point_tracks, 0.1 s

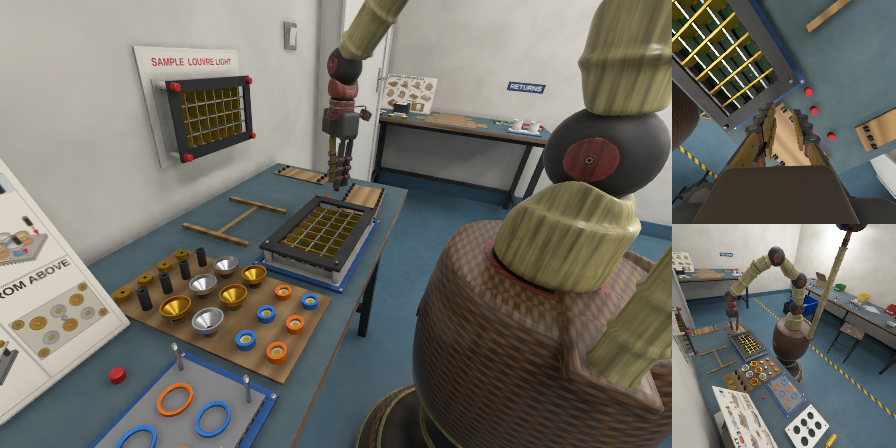R 1 -129 836, -7 87 49, -60 -43 68, 26. Base. Camera 412, 7 -86 -50
0: (338.7, 133.2, 0.777)
1: (340.5, 179.5, 0.820)
2: (330.7, 174.1, 0.852)
base: (0.000, 0.000, 0.000)

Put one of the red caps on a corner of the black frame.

0: (333.2, 131.5, 0.822)
1: (334.0, 175.6, 0.864)
2: (326.8, 170.2, 0.899)
